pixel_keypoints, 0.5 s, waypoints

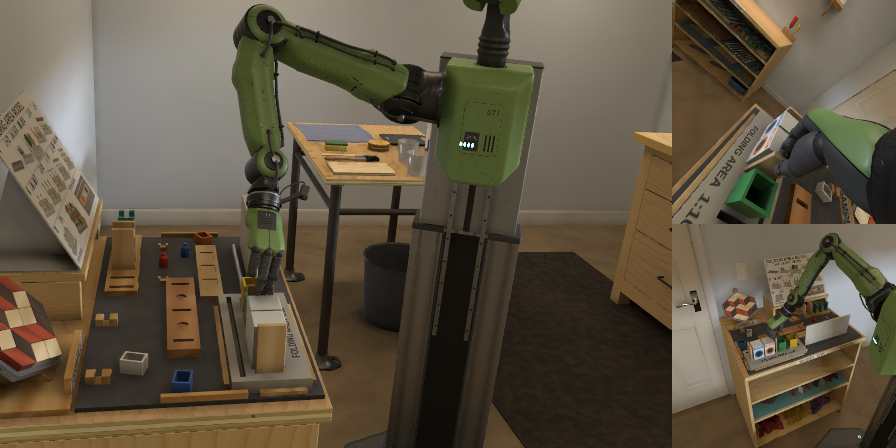R -133 113 1339, -20 94 28, 22 32 -92, 5, tips 14 36 126, 19 57 125, 3 57 127, -10 40 66. Base. Camera 701, 8 -94 -34

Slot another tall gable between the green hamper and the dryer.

R439500500425586504428598495t500491499i501506501m500507499r500500500 B500500500
